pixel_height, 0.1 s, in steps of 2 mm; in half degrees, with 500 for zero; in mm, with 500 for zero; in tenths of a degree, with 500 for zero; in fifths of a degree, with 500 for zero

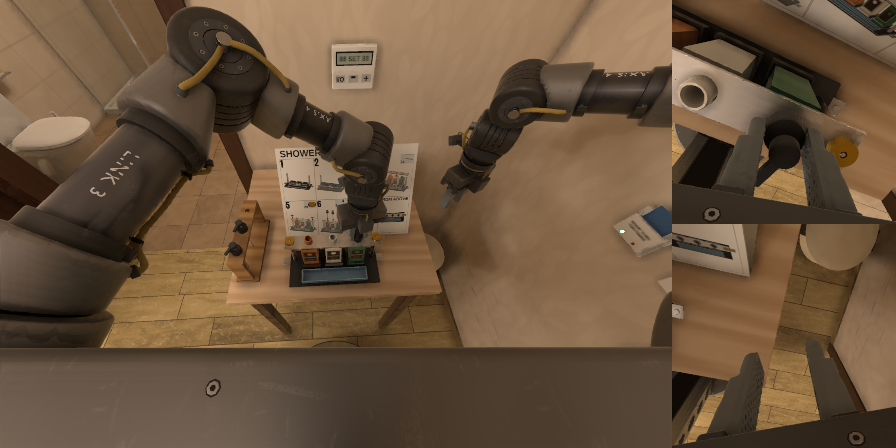R 313 485 403, 0 100 0, 88 0 48, 34. L 61 544 330, 1 100 -1, 97 -1 26, 29. Base. Head 0 56. Camera 1496, 0 83 56, 100 0 0

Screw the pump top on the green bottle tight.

R450199505 L357233475501537501471 B500500500
